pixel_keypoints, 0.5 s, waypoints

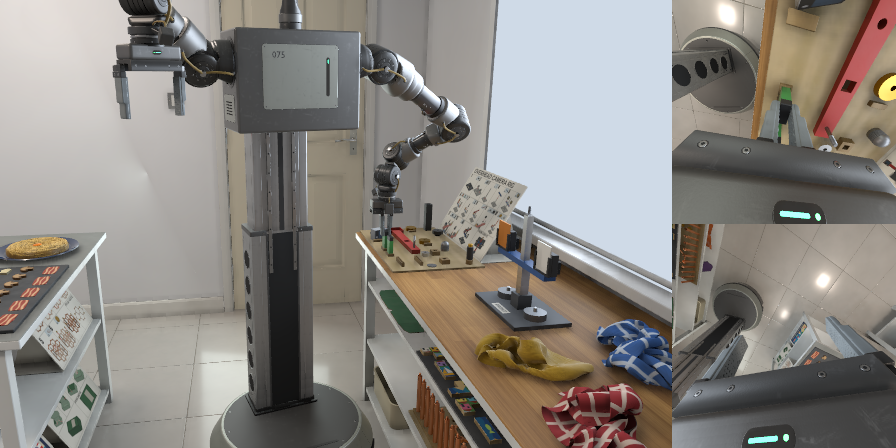R -349 -217 1076, -1 97 26, -62 20 -76, 110. L 179 29 2033, -1 97 26, 98 -4 17, 14. Base. Camera 629, 0 -97 -26

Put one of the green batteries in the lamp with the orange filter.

R312232499346328499287333500 L548456495550505494545506495 B500500500
